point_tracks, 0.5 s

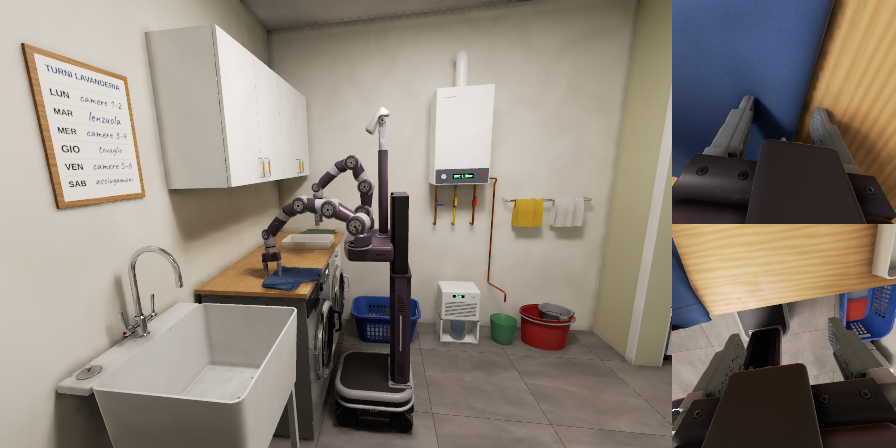R -109 -13 1935, 3 98 20, 15 -20 97, 94. L -348 280 1667, 10 99 1, -98 10 14, 64. Base. Camera 1484, -3 -98 -19
0: (317.2, 202.5, 1.911)
1: (316.1, 222.8, 1.880)
2: (319.8, 219.4, 1.990)
10: (270.0, 251.9, 1.666)
11: (265.1, 274.0, 1.673)
12: (279.6, 272.8, 1.661)
base: (0.000, 0.000, 0.000)

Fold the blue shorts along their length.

0: (317.2, 202.6, 1.911)
1: (316.1, 222.8, 1.880)
2: (319.7, 219.4, 1.990)
10: (270.5, 252.5, 1.666)
11: (266.1, 274.5, 1.673)
12: (279.5, 273.5, 1.662)
